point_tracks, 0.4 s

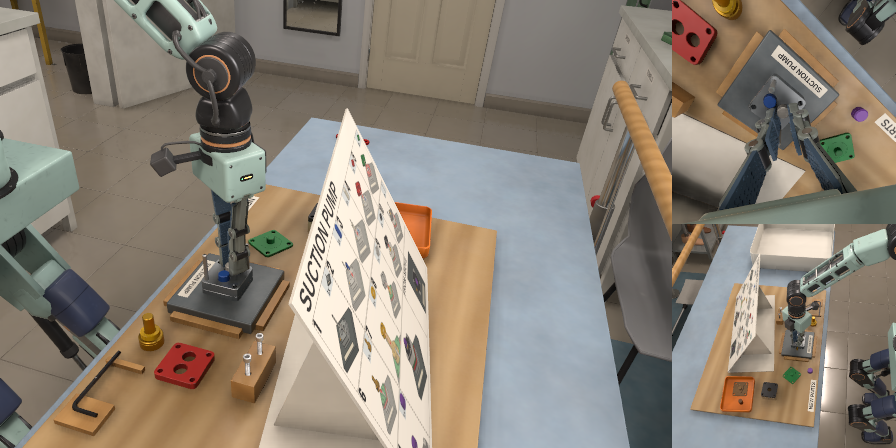R -150 47 811, -6 84 55, -63 -46 63, 14. Base. Camera 569, 6 -84 -54
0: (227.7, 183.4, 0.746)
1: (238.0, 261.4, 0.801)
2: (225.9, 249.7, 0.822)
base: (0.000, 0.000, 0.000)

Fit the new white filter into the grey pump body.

0: (227.8, 184.7, 0.747)
1: (240.1, 264.4, 0.798)
2: (224.1, 248.9, 0.827)
